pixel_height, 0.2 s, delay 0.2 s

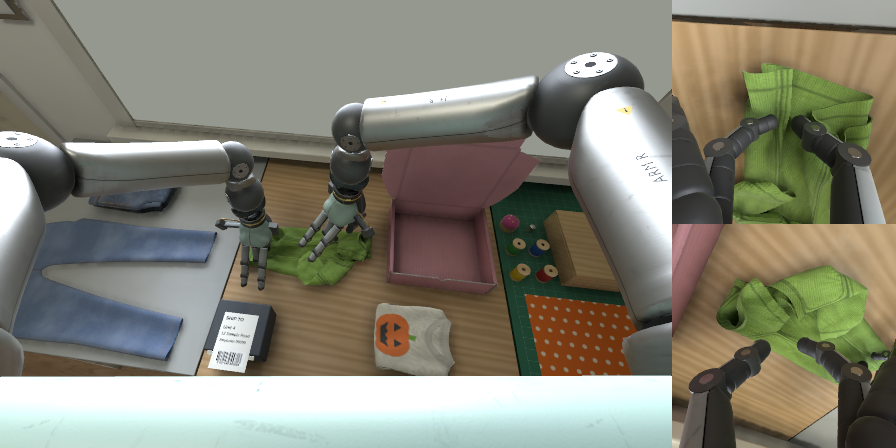R 16 635 380, -5 100 -3, -81 -6 -58, 26, tips 0 -23 145, 23 103 129, 0 21 147, -23 100 131. L -191 728 375, -1 100 -7, 15 8 99, 12, tips 0 16 145, 23 -99 132, 0 -14 146, -23 -103 129. Base. Head 0 57. Camera 748, 0 84 54, 100 0 0

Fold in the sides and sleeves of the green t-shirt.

R341232114500500500501t500500500i500500500m500500500r500503497 L257252017500500500505t500502500i500496497m500497501r500500500 B500500500
